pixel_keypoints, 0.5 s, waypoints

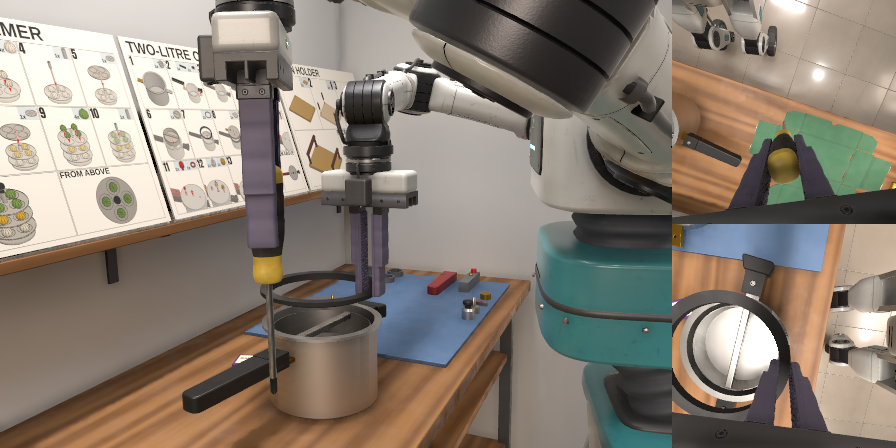R 50 90 847, 3 99 16, 89 5 -46, 15. L -60 4 499, 3 99 16, 0 16 -99, 29. Base. Camera 412, -3 -99 -16

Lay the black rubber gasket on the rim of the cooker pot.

R532482501527603497539606505 L422290500427508529430502473 B500500500
